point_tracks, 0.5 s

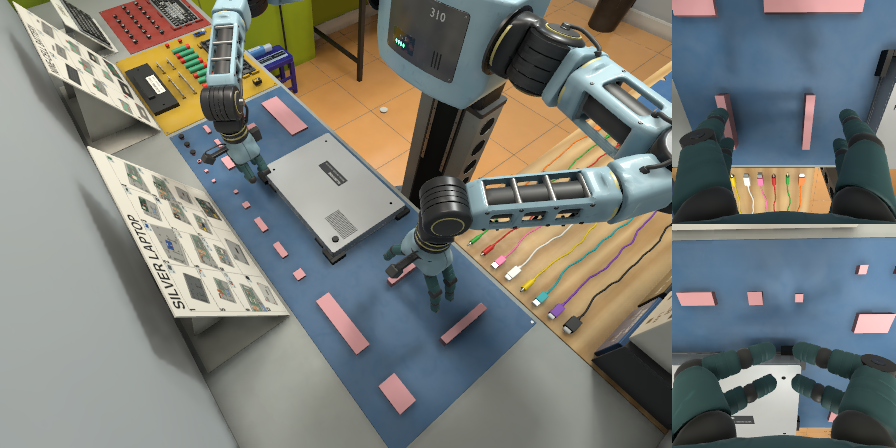R -210 -128 913, 8 51 85, -60 -66 45, 14, tips 19 -15 109, 19 15 109, -19 15 109, -19 -15 109. L 158 97 696, 2 55 84, -59 -67 45, 112, tips 19 66 131, 19 -66 131, -19 -66 131, -19 66 131. Base. Camera 750, -2 -55 -84
0: (237.0, 138.3, 0.811)
1: (255.1, 176.3, 0.906)
2: (248.5, 168.3, 0.921)
3: (0.019, -0.015, 0.109)
4: (0.019, 0.015, 0.109)
5: (-0.019, 0.015, 0.109)
6: (-0.019, -0.015, 0.109)
10: (429.4, 242.1, 0.596)
11: (394.1, 249.6, 0.726)
12: (441.6, 299.7, 0.666)
13: (0.019, 0.066, 0.131)
14: (0.019, -0.066, 0.131)
15: (-0.019, -0.066, 0.131)
16: (-0.019, 0.066, 0.131)
base: (0.000, 0.000, 0.000)

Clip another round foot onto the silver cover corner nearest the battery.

0: (189.7, 110.0, 0.867)
1: (211.4, 148.4, 0.962)
2: (205.8, 141.1, 0.978)
10: (429.2, 242.0, 0.596)
11: (394.1, 249.6, 0.726)
12: (441.6, 299.7, 0.666)
16: (-0.019, 0.065, 0.131)
